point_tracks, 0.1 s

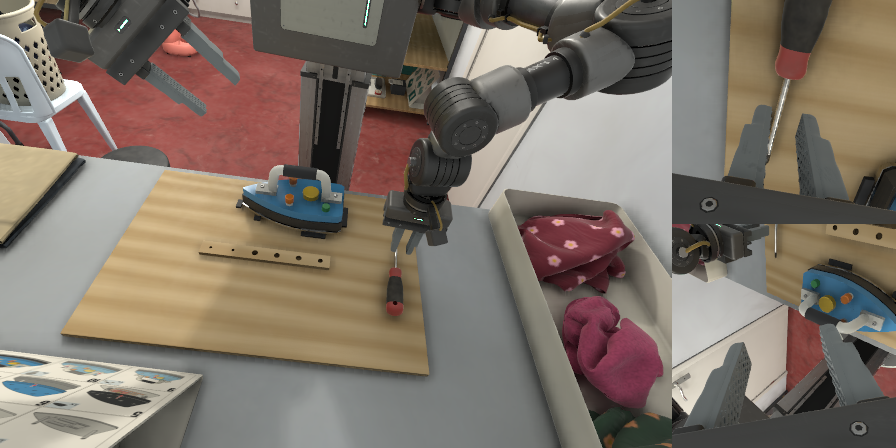R -155 -169 415, 56 40 72, -79 53 32, 52. L 132 44 656, -11 65 75, -98 -18 1, 20. Camera 1367, 11 -65 -75
0: (111.4, 3.6, 0.328)
1: (231.4, 69.0, 0.403)
2: (193.0, 106.4, 0.426)
10: (419.7, 202.7, 0.567)
11: (391.4, 243.1, 0.657)
12: (411.1, 246.8, 0.656)

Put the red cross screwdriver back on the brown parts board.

0: (111.6, 3.8, 0.328)
1: (231.4, 69.1, 0.404)
2: (193.1, 106.5, 0.426)
10: (431.0, 177.5, 0.523)
11: (399.0, 224.3, 0.614)
12: (420.2, 228.2, 0.613)
